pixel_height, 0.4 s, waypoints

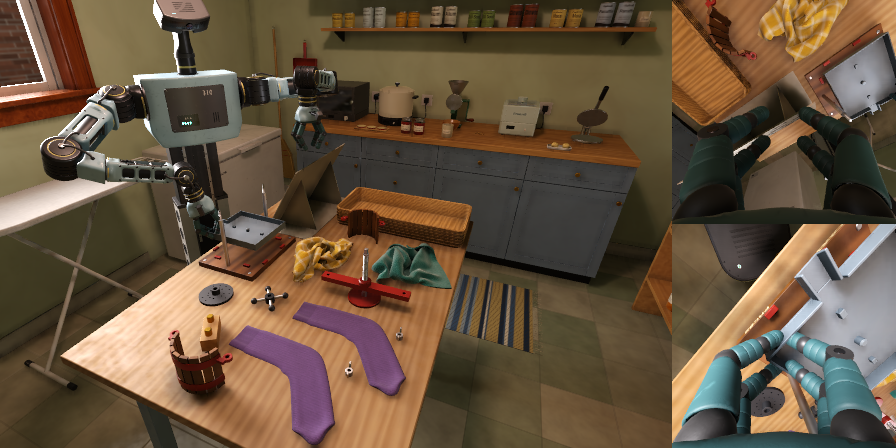R -419 617 1115, 23 97 9, 90 -24 35, 0, tips 20 -7 128, 19 8 130, -19 9 130, -19 -8 130. L -94 365 1284, 0 100 0, -87 0 -50, 30, tips 19 23 131, 19 -23 131, -19 -23 131, -19 23 131. Base. Camera 725, 0 47 88, 100 0 0

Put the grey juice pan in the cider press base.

R213236088500500498500t496528482i502455451m502454449r502546452 L308144359500500500501t500500500i500500499m500500499r500500500 B500500500
